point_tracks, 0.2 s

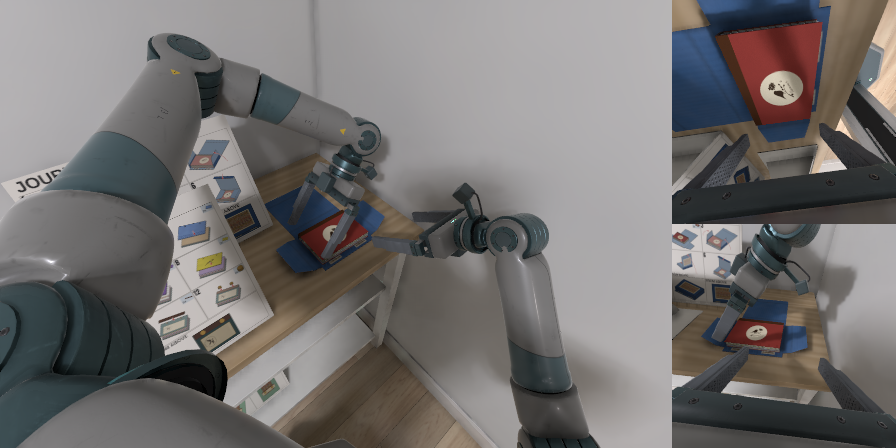R 146 11 687, -54 -3 84, 77 -41 48, 128. L -64 29 712, -45 84 31, 64 54 -54, 128. Base. Head 32 46. Camera 589, 0 -69 -72
0: (441.5, 230.7, 0.586)
1: (375.4, 241.9, 0.651)
2: (418.0, 215.1, 0.722)
10: (330.7, 191.6, 0.675)
11: (327.7, 253.2, 0.672)
12: (291.4, 218.5, 0.752)
base: (0.000, 0.000, 0.000)
head: (0.562, 0.798)

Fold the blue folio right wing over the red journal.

0: (433.4, 221.4, 0.616)
1: (369.6, 232.6, 0.673)
2: (410.1, 211.3, 0.754)
10: (329.0, 180.4, 0.671)
11: (333.0, 240.5, 0.682)
12: (299.0, 212.2, 0.760)
